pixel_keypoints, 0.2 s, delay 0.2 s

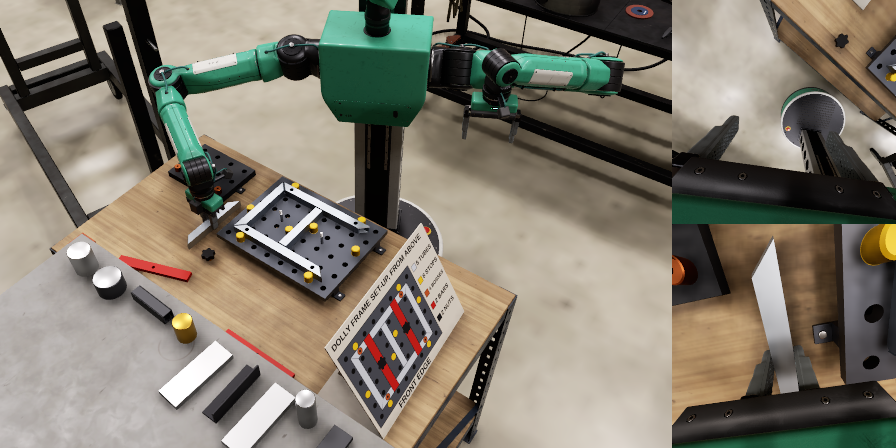R -379 -5 1910, 3 68 73, 79 43 -43, 25. L 400 -233 1668, 2 68 73, -99 -10 13, 110. Base. Camera 1411, -3 -68 -74

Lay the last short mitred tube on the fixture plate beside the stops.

R366442485371484483377487489 L657311500 B500500500
